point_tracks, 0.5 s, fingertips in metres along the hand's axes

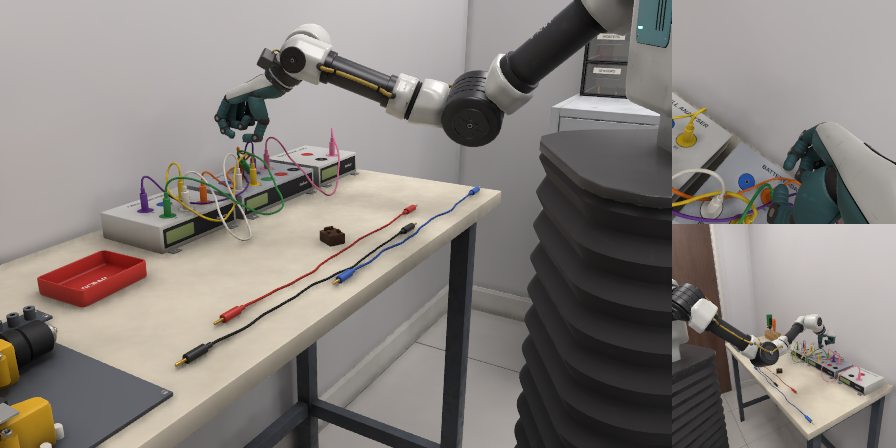R -182 -154 1251, -18 94 30, -88 -29 38, 8, tips 18 30 106, 18 63 108, 6 43 74, -10 41 66, -22 39 60. Base. Camera 390, -1 -94 -33
0: (246.8, 76.9, 1.215)
1: (244.0, 142.9, 1.246)
2: (231.7, 139.3, 1.256)
3 thumb: (0.018, 0.030, 0.106)
4 index: (0.018, 0.063, 0.108)
5 middle: (0.006, 0.043, 0.074)
6 ring: (-0.010, 0.041, 0.066)
7 little: (-0.022, 0.039, 0.060)
base: (0.000, 0.000, 0.000)

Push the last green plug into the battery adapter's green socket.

0: (231.4, 84.7, 1.201)
1: (243.9, 148.0, 1.252)
2: (229.6, 147.3, 1.256)
3 thumb: (0.018, 0.031, 0.107)
5 middle: (0.006, 0.044, 0.074)
7 little: (-0.021, 0.039, 0.060)
